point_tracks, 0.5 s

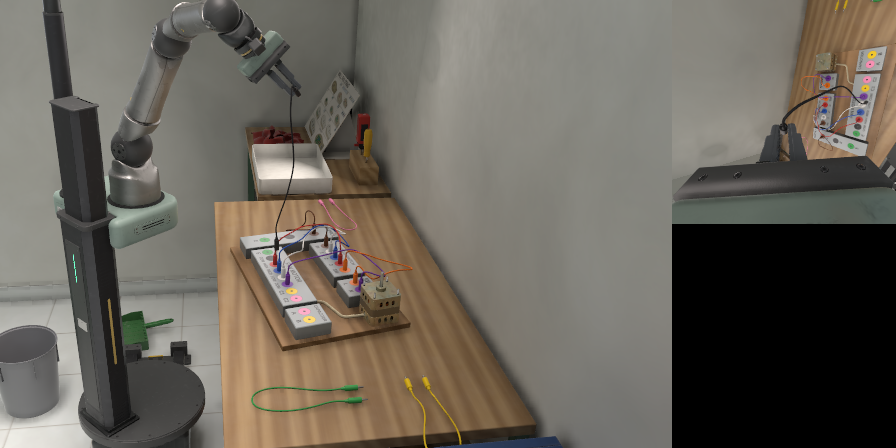R -98 -307 1530, 63 60 49, -67 74 -4, 11. Base. Camera 1805, 5 -90 -43
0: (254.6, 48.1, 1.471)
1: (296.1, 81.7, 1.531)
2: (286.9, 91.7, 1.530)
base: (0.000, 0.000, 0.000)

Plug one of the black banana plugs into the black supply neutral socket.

0: (254.7, 48.2, 1.470)
1: (294.5, 83.5, 1.530)
2: (288.5, 90.0, 1.529)
base: (0.024, 0.028, 0.000)
